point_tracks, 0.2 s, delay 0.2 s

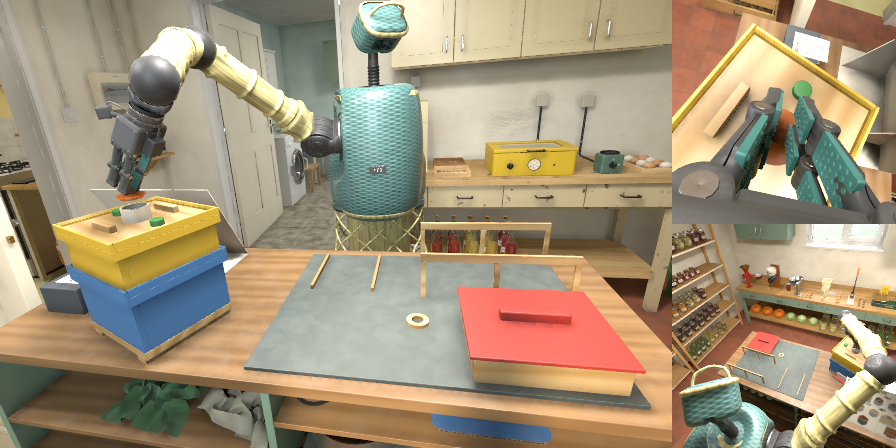R -446 -91 780, -50 74 45, 29 -34 89, 15. Base. Camera 497, -7 -94 -34
0: (138.8, 131.3, 0.726)
1: (116.9, 181.6, 0.764)
2: (130.1, 177.7, 0.795)
base: (0.000, 0.000, 0.000)

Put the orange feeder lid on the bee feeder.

0: (139.2, 133.8, 0.727)
1: (118.9, 183.6, 0.769)
2: (129.3, 180.3, 0.794)
